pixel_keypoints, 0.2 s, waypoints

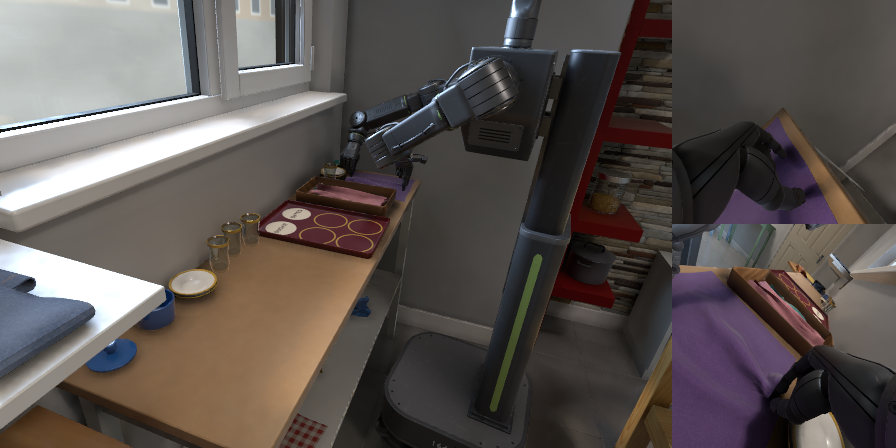R 60 -191 1549, -7 90 42, -34 38 -86, 2, tips 12 28 104, 14 49 105, 6 37 58, -9 34 52, -18 33 49. L 255 -142 1495, -5 90 43, -34 39 -86, 27, tips 12 -12 105, 12 -66 105, 6 -37 63, -8 -33 56, -18 -33 50. Base. Camera 514, 5 -90 -43

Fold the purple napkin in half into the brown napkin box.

R518376498517421501515424495t501496500i499506500m500500503r500500501l500500501 L572394500567443503569439497t500500500i500500500m500500500r500500500l501500499 B500500500
